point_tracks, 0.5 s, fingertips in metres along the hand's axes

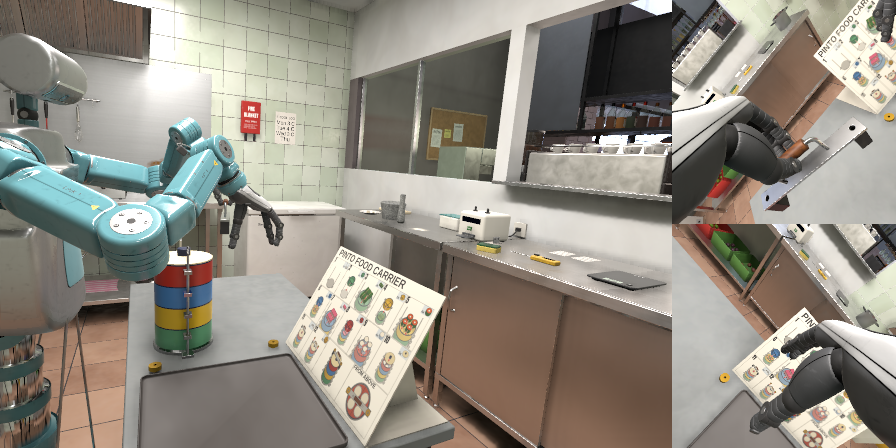R -194 41 925, -6 99 16, 81 -4 59, 90, tips 15 -4 125, 23 100 126, 6 103 126. L -324 -68 1159, -1 99 17, -97 3 -24, 10, tips 15 -33 124, 21 -58 125, 4 -58 125. Base. Camera 1279, 6 -99 -16
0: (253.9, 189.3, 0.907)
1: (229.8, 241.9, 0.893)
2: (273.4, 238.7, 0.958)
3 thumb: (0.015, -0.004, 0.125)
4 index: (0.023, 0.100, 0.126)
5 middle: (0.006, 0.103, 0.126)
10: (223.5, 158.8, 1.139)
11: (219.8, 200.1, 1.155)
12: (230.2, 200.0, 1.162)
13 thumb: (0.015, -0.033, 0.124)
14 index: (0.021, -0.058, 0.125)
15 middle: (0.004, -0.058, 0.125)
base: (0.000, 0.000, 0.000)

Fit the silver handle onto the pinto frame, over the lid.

0: (259.3, 210.2, 0.931)
1: (240.2, 262.7, 0.913)
2: (273.9, 256.5, 0.988)
3 thumb: (0.015, 0.000, 0.124)
4 index: (0.024, 0.097, 0.126)
5 middle: (0.006, 0.096, 0.125)
10: (199.9, 147.2, 1.026)
11: (198.1, 193.3, 1.043)
12: (206.0, 193.1, 1.051)
13 thumb: (0.018, -0.057, 0.116)
14 index: (0.020, -0.043, 0.119)
15 middle: (0.005, -0.050, 0.122)
